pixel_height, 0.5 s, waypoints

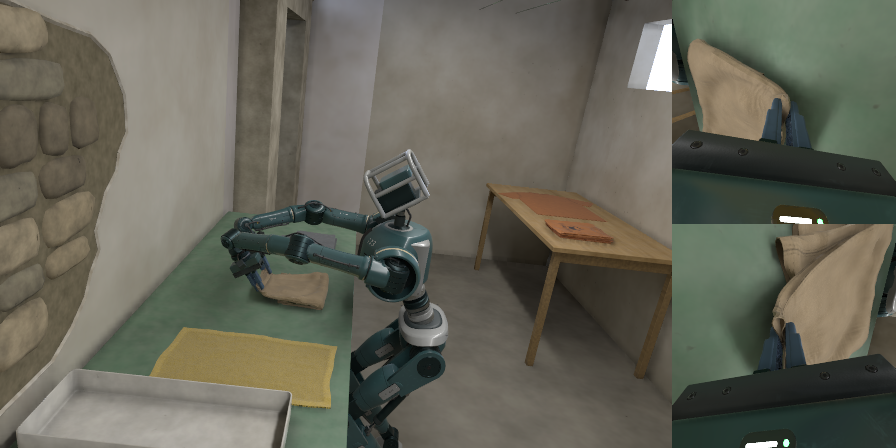R -192 810 1788, 51 86 -8, 86 -51 -2, 7. L -204 809 1646, 51 86 1, -86 51 7, 8. Base. Camera 866, 3 31 95, 100 -10 0

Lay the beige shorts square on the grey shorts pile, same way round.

R264272048500500498498 L256288048500500499501 B500500500
